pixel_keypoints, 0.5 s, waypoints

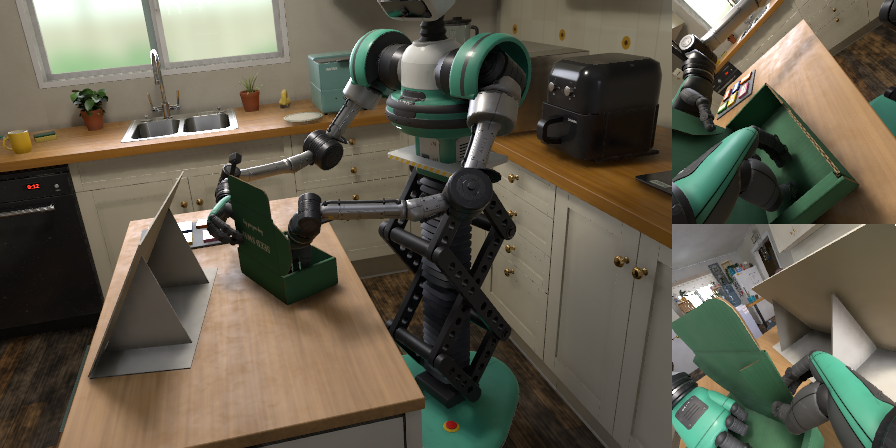R -228 34 1369, 64 66 -40, -71 32 -63, 1, tips 15 31 124, 24 48 124, 6 47 123, -10 43 56, -22 42 51. L -88 127 1355, 3 94 33, 51 27 -82, 26, tips 15 -26 124, 24 -67 125, 6 -67 125, -10 -41 66, -22 -40 59. Base. Camera 1516, -8 -92 -39

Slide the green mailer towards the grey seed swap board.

R376472500406519498401522501t501530487i495487494m498486490r500499500l501499501 L459509500467586497456574502t500500500i501498501m499500500r500500500l500500499 B498466514
